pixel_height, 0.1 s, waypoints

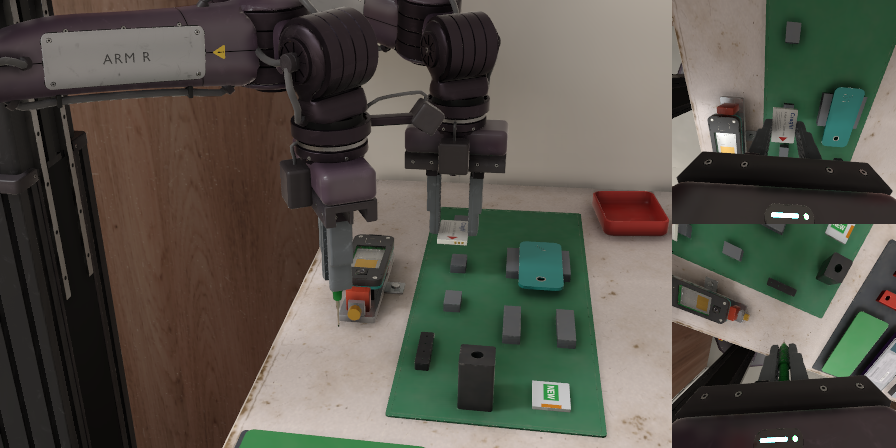R -14 387 720, 0 100 0, 28 0 -96, 13. L 122 435 921, -1 100 0, 98 1 -20, 33. Base. Camera 496, -2 42 91, 100 4 0

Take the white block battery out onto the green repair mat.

R335270110500499500487 L459246027500499500492 B500500500
